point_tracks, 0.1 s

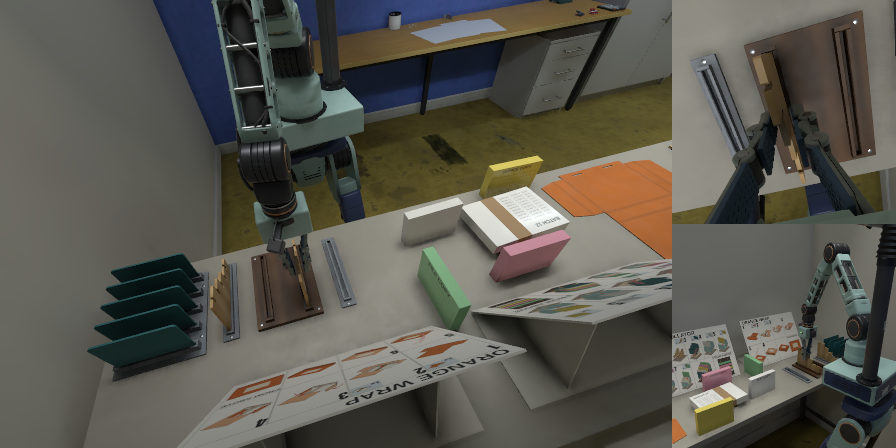R -86 91 673, 8 68 73, -96 25 -12, 20. Base. Camera 638, -8 -68 -73
0: (286.1, 227.9, 0.586)
1: (305.5, 261.3, 0.676)
2: (288.1, 266.0, 0.671)
base: (0.000, 0.000, 0.000)

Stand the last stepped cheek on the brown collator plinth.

0: (285.5, 225.9, 0.581)
1: (305.1, 259.7, 0.671)
2: (287.6, 264.5, 0.666)
